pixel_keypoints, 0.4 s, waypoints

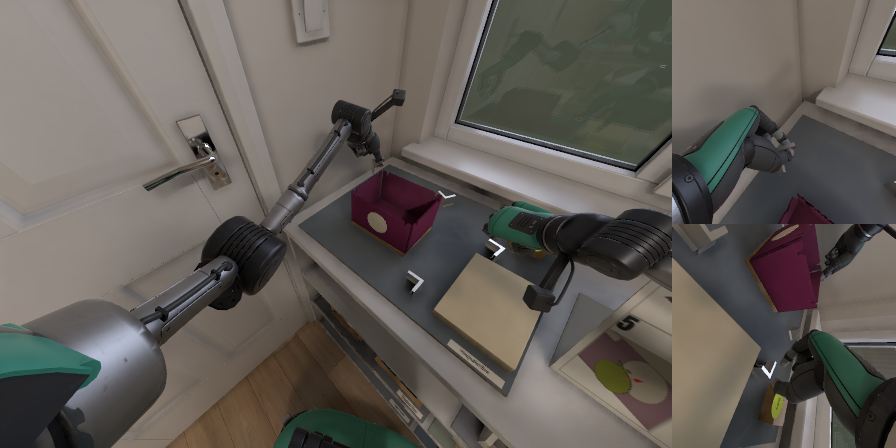R 351 39 467, 50 33 80, -58 -56 59, 12, tips 15 27 124, 15 65 125, 7 44 74, -10 40 66, -22 39 59. L 124 -188 652, 49 55 67, 14 71 -69, 0, tips 16 -38 124, 16 -54 125, 6 -45 62, -10 -43 56, -22 -41 51. Base. Camera 457, -6 -69 -72

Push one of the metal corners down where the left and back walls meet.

R673498501672532505659521497t500500500i500501500m500500500r500500501l500500500 L529334443546403415548395424t502487496i503513495m500500500r500500500l500500500 B500500500
